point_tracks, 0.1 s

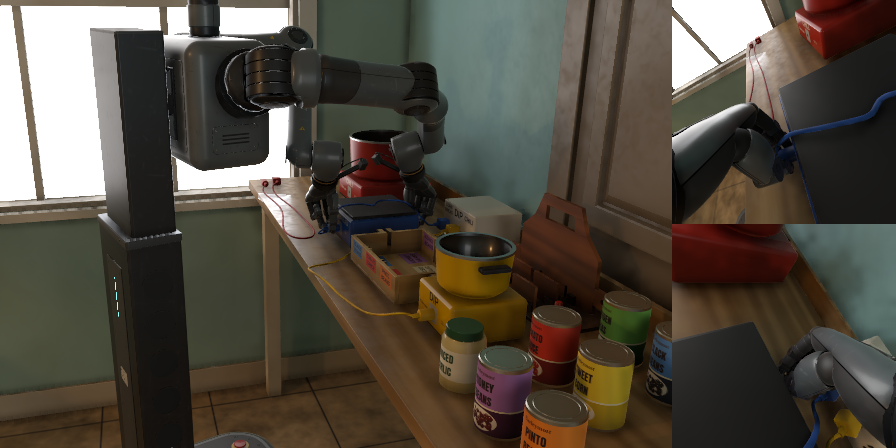R 203 -6 1797, -14 98 17, 67 -3 74, 0, tips 16 45 122, 24 55 125, 6 52 125, -13 41 61. L -13 6 1718, 19 95 26, 43 16 -89, 12, tips 13 -32 123, 25 -61 126, 6 -60 125, -14 -42 56. Base. Camera 574, 1 -95 -31
0: (419.1, 176.3, 1.777)
1: (409.5, 221.0, 1.789)
2: (413.9, 220.8, 1.804)
3: (0.016, 0.045, 0.122)
4: (0.024, 0.055, 0.125)
5: (0.006, 0.052, 0.125)
6: (-0.013, 0.041, 0.061)
10: (320.6, 179.6, 1.686)
11: (332.6, 226.2, 1.704)
12: (327.2, 224.2, 1.732)
13: (0.013, -0.032, 0.123)
14: (0.025, -0.061, 0.126)
15: (0.006, -0.060, 0.125)
16: (-0.014, -0.042, 0.056)
base: (0.000, 0.000, 0.000)

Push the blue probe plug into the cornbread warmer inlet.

0: (415.6, 176.8, 1.775)
1: (406.4, 221.7, 1.788)
2: (410.9, 221.4, 1.803)
3: (0.017, 0.045, 0.121)
4: (0.024, 0.053, 0.124)
5: (0.006, 0.051, 0.124)
10: (323.6, 179.4, 1.685)
11: (333.9, 225.5, 1.711)
12: (330.8, 223.8, 1.729)
13: (0.026, -0.085, 0.088)
14: (0.022, -0.027, 0.108)
15: (0.006, -0.032, 0.108)
16: (-0.013, -0.042, 0.056)
base: (0.000, 0.000, -0.001)
